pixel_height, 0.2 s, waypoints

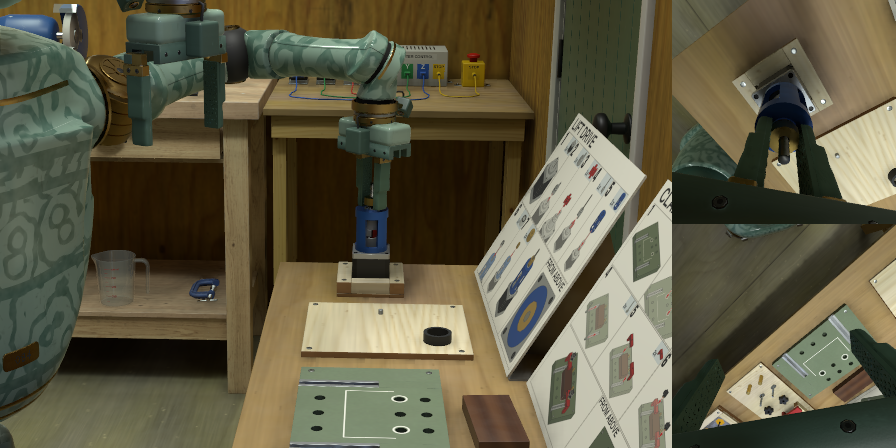R -168 227 1197, 0 100 0, 52 0 85, 110. L 59 426 1650, -1 100 -1, 68 0 -73, 22. Base. Camera 565, 0 27 96, 100 -1 0

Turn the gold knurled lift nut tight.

R178124338 L371199140499575499478 B500500500
